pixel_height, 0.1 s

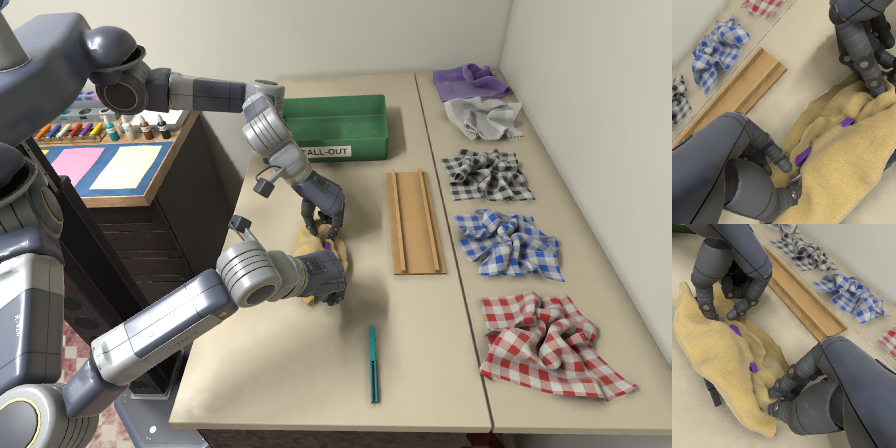R -77 608 466, -11 97 24, 85 -4 53, 0, tips 16 40 125, 23 53 126, 7 51 126, -12 47 121, -28 49 109. L -72 609 607, -14 99 4, -96 -15 23, 5, tips 15 -32 125, 16 -61 125, 6 -43 75, -10 -40 66, -21 -39 59. Base. Camera 641, -5 70 72, 100 7 0

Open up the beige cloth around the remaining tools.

R316285033t505541478i495474488m498488493r500501500l501500500 L321231032500500500495t500494500i500505500m500500499r500500500l500500500
